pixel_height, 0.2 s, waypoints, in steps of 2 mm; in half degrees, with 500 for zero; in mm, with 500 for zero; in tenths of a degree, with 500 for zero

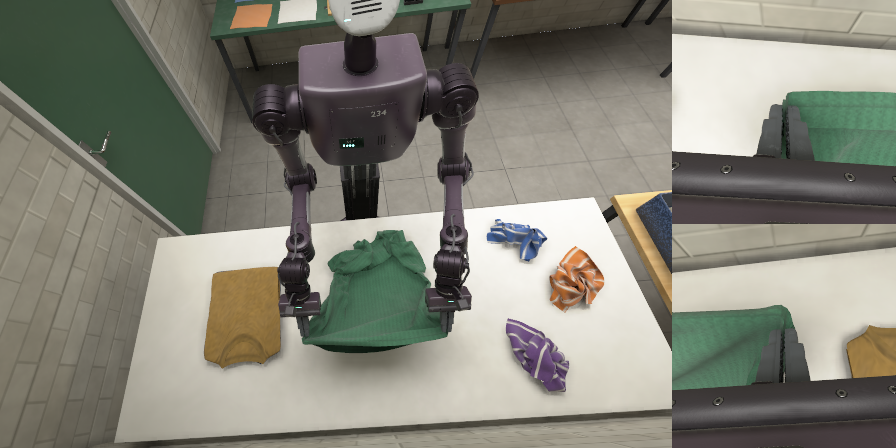R -173 953 136, 3 78 -63, -100 0 -4, 2. L 231 952 144, 3 78 -63, -100 1 -4, 4. Base. Camera 2014, -8 89 45, 100 9 0

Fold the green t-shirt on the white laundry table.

R302330552489500500498 L450322552489500500498 B500500500
